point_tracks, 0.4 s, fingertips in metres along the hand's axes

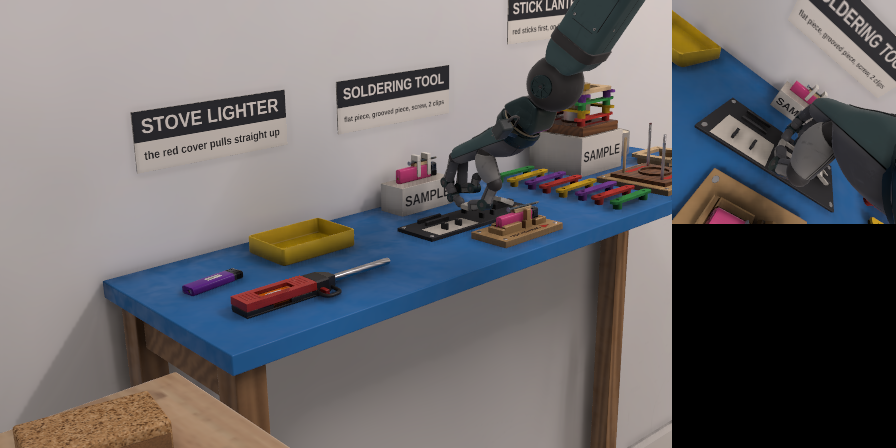R 195 -20 1331, -10 96 26, -61 -26 75, 4, tips 18 33 106, 18 59 108, 7 44 67. Base. Camera 391, -4 -96 -29
0: (476.5, 130.4, 1.301)
1: (471.0, 211.6, 1.323)
2: (459.7, 207.6, 1.340)
3 thumb: (0.018, 0.033, 0.106)
4 index: (0.018, 0.059, 0.108)
5 middle: (0.007, 0.044, 0.067)
base: (0.000, 0.000, 0.000)

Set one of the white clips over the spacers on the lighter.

0: (492.1, 130.3, 1.301)
1: (485.3, 211.2, 1.324)
2: (475.6, 207.7, 1.340)
3 thumb: (0.018, 0.034, 0.105)
4 index: (0.019, 0.056, 0.107)
